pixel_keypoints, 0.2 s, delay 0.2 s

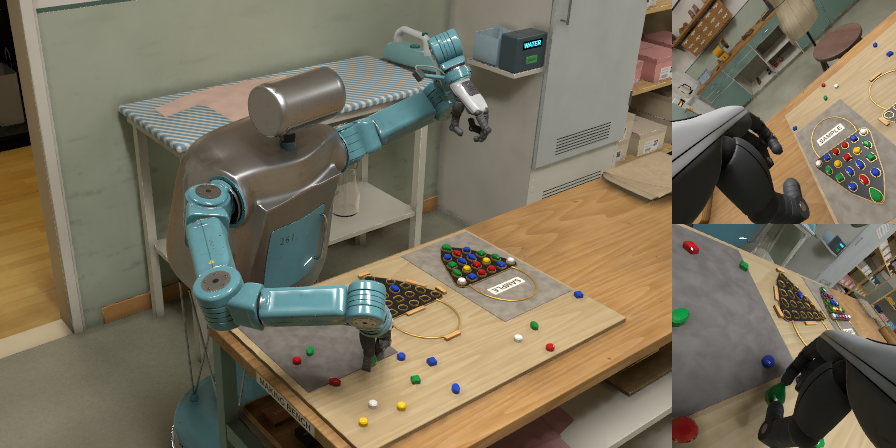R 75 265 1622, -1 89 46, 37 -42 83, 15, tips 17 22 108, 18 60 108, 7 44 71. L 308 -195 1948, -1 89 46, -65 -35 67, 21, tips 16 -22 107, 17 -72 108, 6 -44 74. Base. Camera 1842, 1 -89 -46

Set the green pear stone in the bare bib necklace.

R538590536533669541540664530t499504498i501492497m500500495 L635300500623370501638378499t500500500i499500500m500500499
